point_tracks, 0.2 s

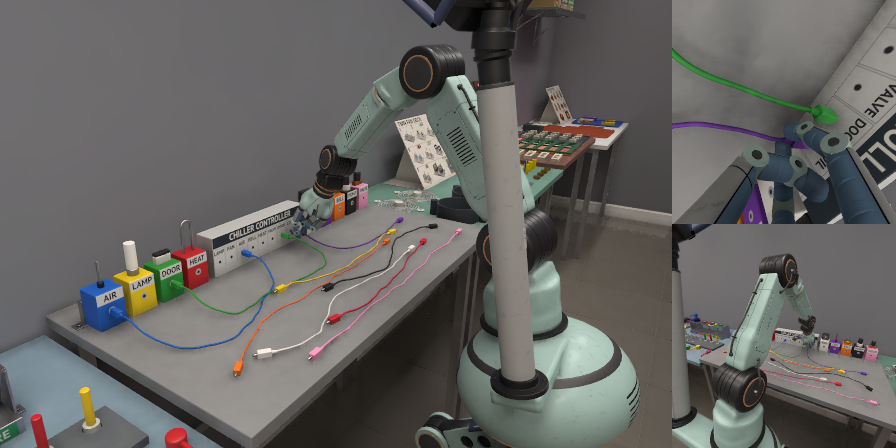R -93 27 1381, -39 74 55, -73 -61 31, 17, tips 0 28 101, 9 3 147, -10 5 148. Base. Camera 1354, 1 -94 -34
0: (317.7, 199.7, 1.315)
1: (306.3, 236.7, 1.375)
2: (297.0, 228.5, 1.386)
3: (0.000, 0.028, 0.101)
4: (0.009, 0.003, 0.147)
5: (-0.010, 0.005, 0.148)
base: (0.000, 0.000, 0.000)

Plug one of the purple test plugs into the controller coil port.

0: (316.7, 199.1, 1.316)
1: (305.6, 236.4, 1.376)
2: (295.5, 227.3, 1.389)
4: (-0.002, 0.009, 0.144)
5: (0.001, 0.008, 0.144)
